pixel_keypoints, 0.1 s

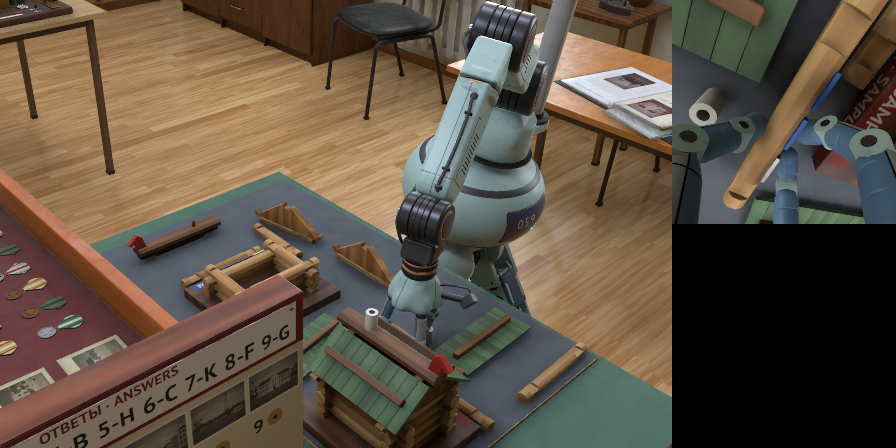R 129 209 1422, -6 87 50, -75 29 -60, 21, tips 0 -22 146, 13 10 144, -13 10 144. Base. Camera 965, 2 -85 -53

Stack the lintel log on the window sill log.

R574546512573629507563635516t500510497i494493497m505494498
